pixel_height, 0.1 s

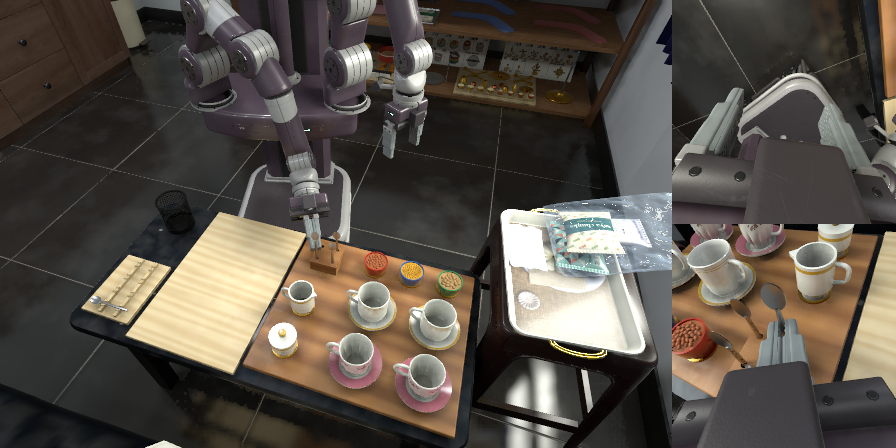R -57 737 624, 17 44 -88, -98 1 -19, 5. L 159 599 834, 0 100 0, -80 0 -60, 78. Base. Camera 822, -1 73 69, 100 1 0

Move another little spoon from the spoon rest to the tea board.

R314247074500500500495 L400144223500500500500 B500500500
